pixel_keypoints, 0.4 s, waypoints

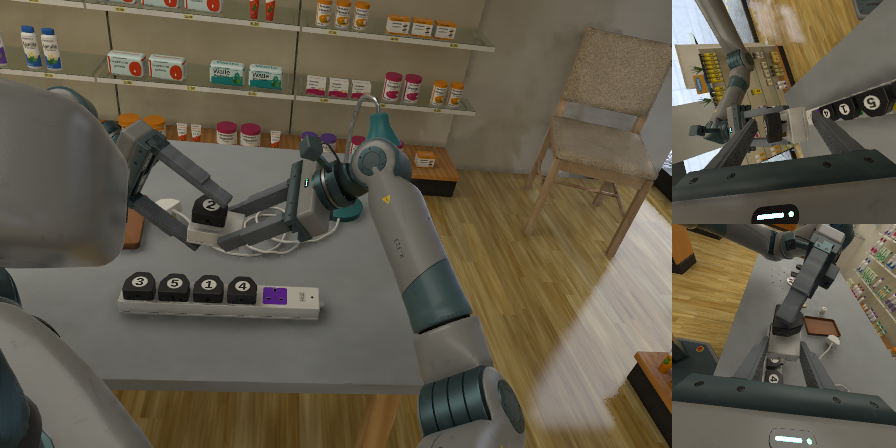R -163 6 822, -88 32 36, 3 -70 71, 54. L -197 -5 806, 79 61 9, -53 59 61, 102. Camera 691, 13 -80 -59

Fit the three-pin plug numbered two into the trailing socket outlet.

R466476521391525503399488501 L302447493367532502388446509
